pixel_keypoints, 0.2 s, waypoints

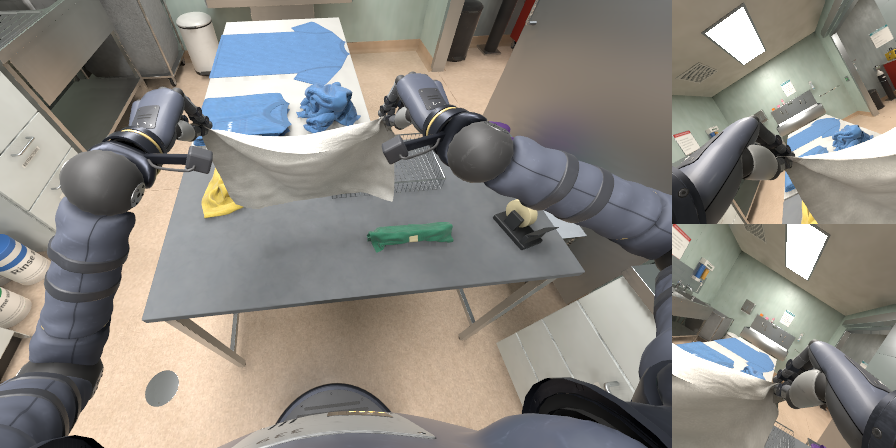R 94 -203 521, -27 -8 96, -15 -98 -12, 0, tips 15 38 125, 22 50 126, 4 49 126, -13 47 122, -27 49 109. L -235 -172 499, 10 -11 99, 9 99 10, 0, tips 13 -43 125, 23 -50 126, 5 -51 125, -13 -47 122, -27 -49 110. Base. Head -6 54. Camera 1532, 0 -58 -81

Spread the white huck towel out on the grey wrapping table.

R587299500551345501549324499t504533484i496480491m501490494r500501500l500500500 L318324503368365503366342502t505468484i496518491m500509496r500499500l500500500 B500500500 E499500
